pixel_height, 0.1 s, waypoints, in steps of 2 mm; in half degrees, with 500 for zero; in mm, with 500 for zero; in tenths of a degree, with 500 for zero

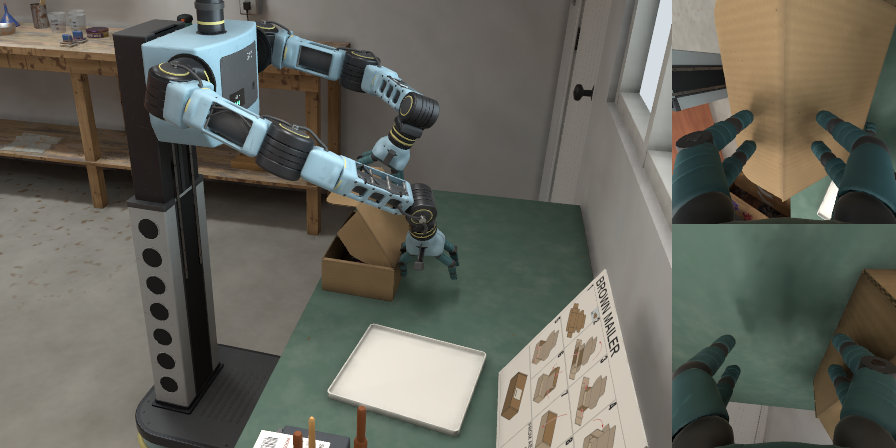R 222 789 1320, 21 90 38, -95 10 28, 98, tips 18 -57 131, 19 57 131, -19 57 131, -19 -57 131. L 85 633 1422, -45 88 14, 85 47 -25, 62, tips 19 40 131, 19 -39 131, -19 -39 131, -19 39 131. Base. Camera 1619, 0 46 89, 100 -1 0

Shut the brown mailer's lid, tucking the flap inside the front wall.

R428266414500500500501t500500500i500500500m500500500r500500500 L363194481492500475481t500489498i500517498m500517497r500483498 B500500500
